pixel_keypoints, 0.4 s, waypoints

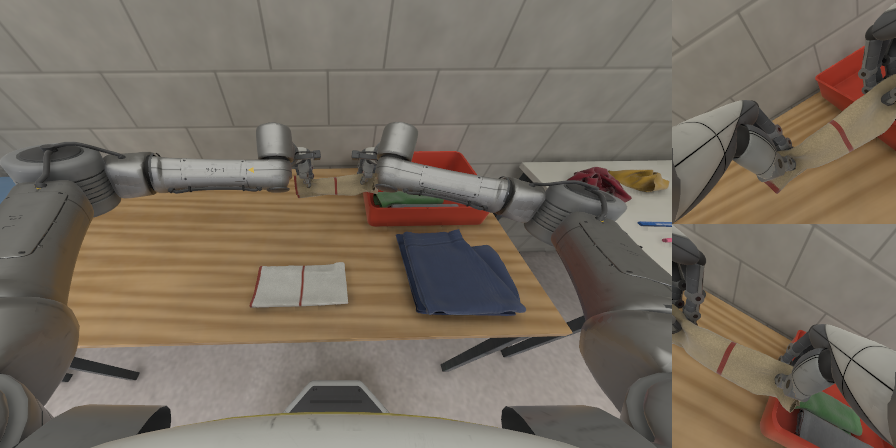R 88 -140 718, -14 61 78, -3 -79 61, 0, tips 18 48 131, 26 63 136, 5 63 136, -11 56 132. L -88 -141 720, 14 60 79, -2 79 -61, 1, tips 16 -35 135, 25 -52 135, 9 -53 136, -11 -51 132. Base. Head 0 49. Camera 641, 0 -66 -75

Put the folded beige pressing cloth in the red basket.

R536385501526437501526431501t502524488i496478491m500487494r500499499 L462385500472435504472431496t505463483i494520490m496512493r500499500 B517382501
